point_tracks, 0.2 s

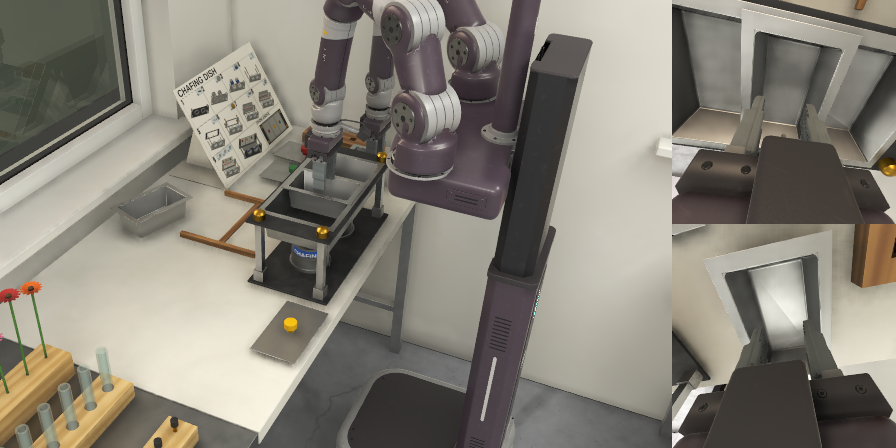R 111 -196 2127, -3 84 55, 42 -49 77, 44. L -28 -105 1751, -4 83 56, 38 -50 78, 44. Base. Camera 1861, 4 -83 -55
0: (376.6, 115.5, 2.061)
1: (369.6, 158.9, 2.103)
2: (378.2, 149.4, 2.152)
10: (324.9, 131.8, 1.684)
11: (328.4, 171.7, 1.776)
12: (317.5, 184.2, 1.726)
base: (0.000, 0.000, 0.000)

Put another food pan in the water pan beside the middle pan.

0: (376.2, 121.8, 2.072)
1: (369.1, 164.9, 2.114)
2: (377.7, 155.3, 2.163)
10: (317.5, 120.2, 1.654)
11: (321.6, 161.6, 1.745)
12: (310.3, 173.9, 1.695)
